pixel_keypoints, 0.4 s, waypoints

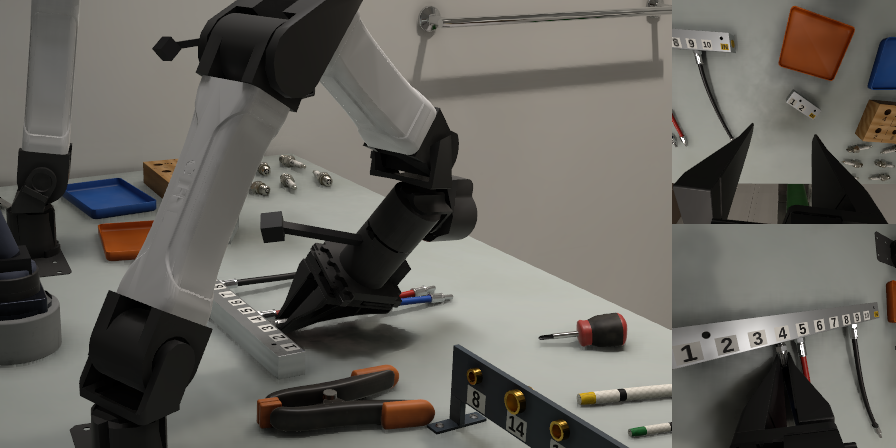R -54 104 1203, -54 69 48, -39 -72 58, 10. L -136 -119 1450, -3 95 31, -34 -30 89, 75. Camera 1278, 2 -95 -30

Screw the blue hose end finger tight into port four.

R474478548451642501444637501 L394224500
